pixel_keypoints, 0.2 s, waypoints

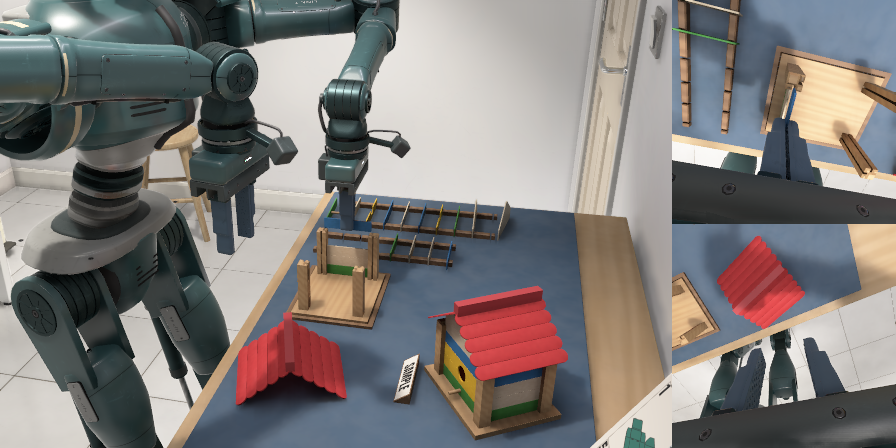R -126 15 959, 1 90 44, -39 41 -82, 40. L 19 -4 1264, 1 90 44, -24 43 -87, 1. Base. Camera 1513, -1 -90 -44

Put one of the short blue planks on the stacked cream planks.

R393382500 L510407505509510507512504503 B500500500
